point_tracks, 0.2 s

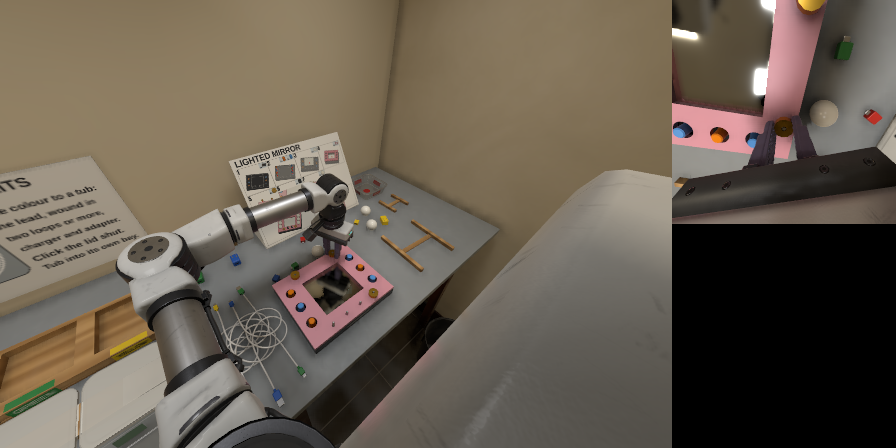R -11 87 705, 0 76 65, -88 -31 36, 23. Base. Head -38 40. Camera 573, 0 -76 -65
0: (331.1, 221.5, 0.626)
1: (337.8, 253.9, 0.697)
2: (325.4, 248.8, 0.713)
base: (0.000, 0.000, 0.000)
head: (-0.665, 0.706)

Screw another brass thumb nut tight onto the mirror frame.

0: (331.1, 221.5, 0.626)
1: (340.6, 253.7, 0.697)
2: (322.7, 248.9, 0.712)
